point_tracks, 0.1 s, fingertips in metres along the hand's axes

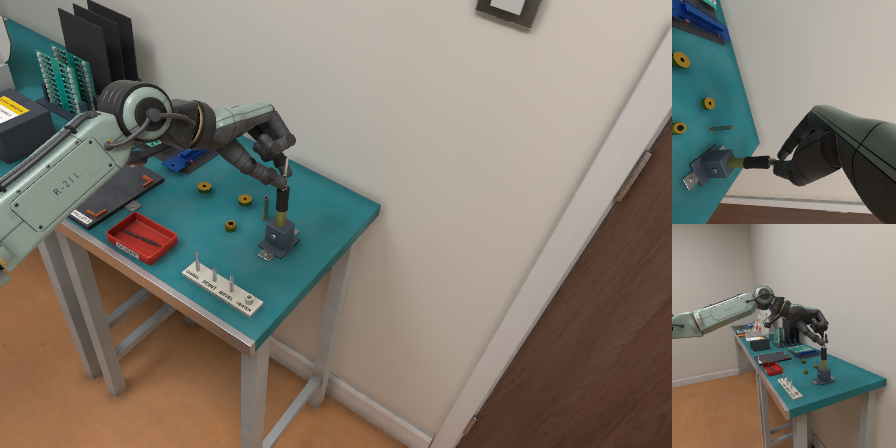R -89 -79 854, 58 64 50, 31 -75 59, 0, tips 19 46 149, 22 70 150, 8 53 81, -14 50 71. Camera 702, 13 -72 -69
0: (228.7, 118.0, 0.794)
1: (277.1, 177.8, 0.849)
2: (281.8, 169.2, 0.860)
3 thumb: (0.019, 0.046, 0.149)
4 index: (0.022, 0.070, 0.150)
5 middle: (0.008, 0.053, 0.081)
6 ring: (-0.014, 0.050, 0.071)

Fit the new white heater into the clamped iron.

0: (228.5, 117.9, 0.794)
1: (276.6, 178.6, 0.847)
2: (282.2, 168.1, 0.861)
3 thumb: (0.019, 0.038, 0.149)
4 index: (0.021, 0.076, 0.150)
5 middle: (0.008, 0.053, 0.084)
6 ring: (-0.014, 0.049, 0.073)
